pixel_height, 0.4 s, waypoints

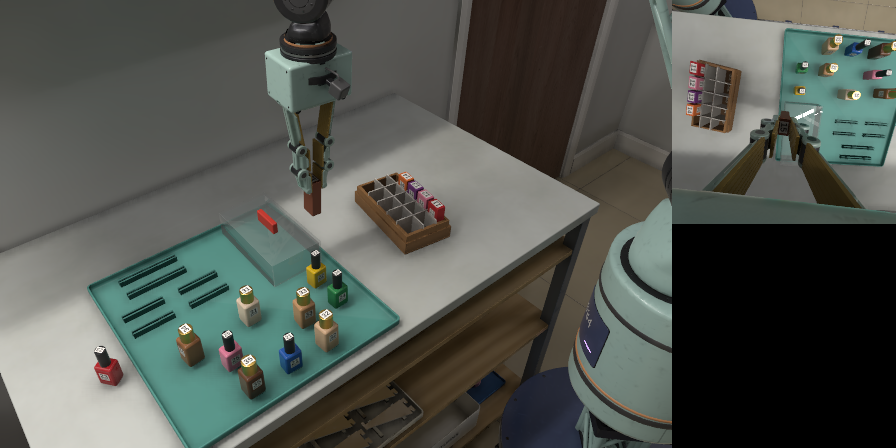R -56 629 887, -2 100 -2, -82 -3 -57, 19. Base. Camera 827, -1 64 77, 100 2 0

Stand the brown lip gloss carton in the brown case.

R366142196502507498495 B500500500
